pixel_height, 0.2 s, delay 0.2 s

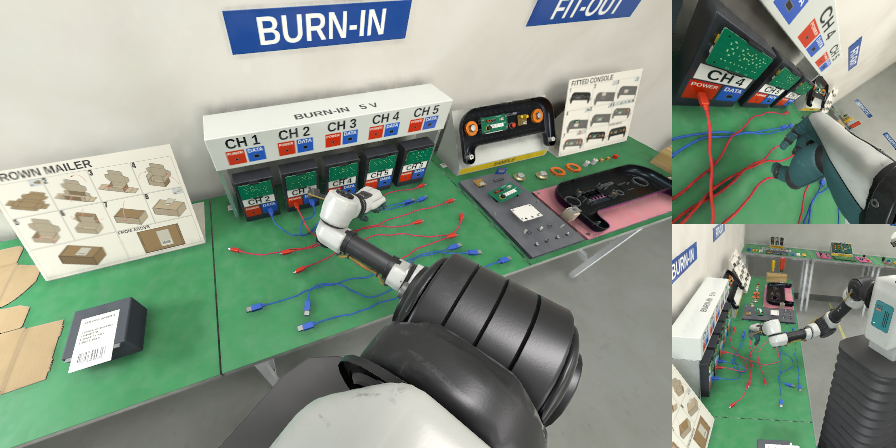R 109 597 553, 27 95 18, 52 -30 80, 13, tips 15 28 124, 15 67 126, 7 44 74, -10 40 66, -22 40 59. Base. Head -49 49. Camera 688, 1 76 65, 100 -2 0

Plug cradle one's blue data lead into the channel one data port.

R384203094485468474499t500501500i500500500m500500499r500500500l500500499 B500500500
